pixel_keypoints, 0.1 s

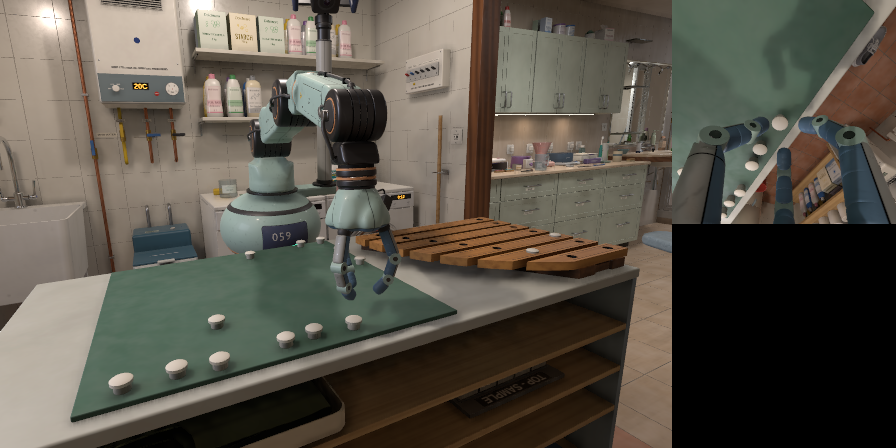R 37 93 589, 4 98 17, 43 14 -89, 39, tips 0 -28 147, 24 14 147, -24 14 147. Base. Camera 294, -3 -98 -21

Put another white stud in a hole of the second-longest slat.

R521473501514580504534597497t500500500i500500500m500500500 B500485500
